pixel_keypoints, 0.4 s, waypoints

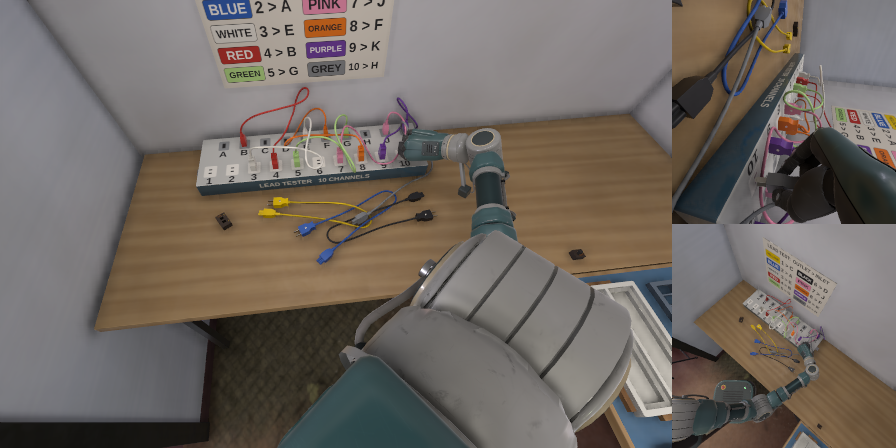R 192 -212 858, -17 -37 91, -98 10 -15, 2, tips 12 34 124, 16 58 126, 7 45 63, -10 43 56, -22 42 50. Base. Head -45 57. Camera 692, 0 -54 -84

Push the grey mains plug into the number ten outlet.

R586398507570387505566387507t506530487i506470485m500500500r500499500l501500500 B500500500
